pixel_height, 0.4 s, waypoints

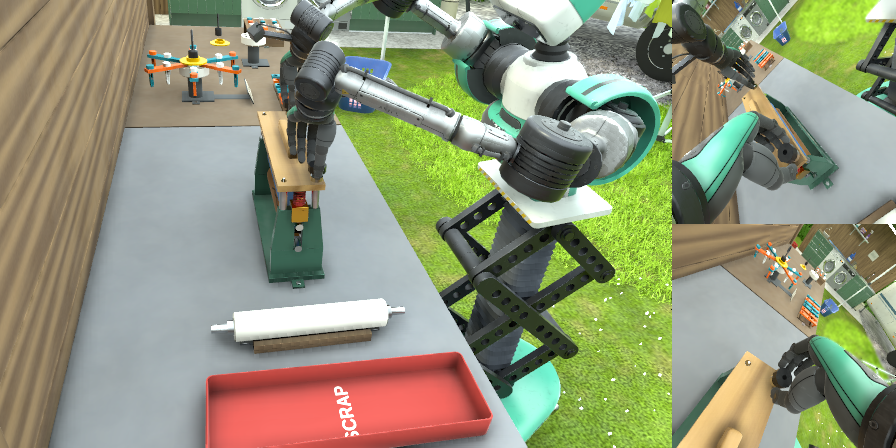R -67 424 1115, -1 100 -1, -25 0 97, 32, tips 15 23 124, 21 71 125, 4 70 125, -13 71 121, -28 73 109. L 3 420 822, -1 100 -1, 6 -1 -100, 33, tips 15 -23 124, 21 -71 125, 4 -70 125, -12 -71 122, -28 -73 109. Base. Camera 664, 5 55 83, 100 -8 0

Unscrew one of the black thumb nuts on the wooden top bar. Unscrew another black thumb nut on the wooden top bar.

R289101241500508500492t500506499i500496499m500496499r500492500l500491500 L317164242500508499494t500498500i500503500m500504500r500507500l500507500 B500500500
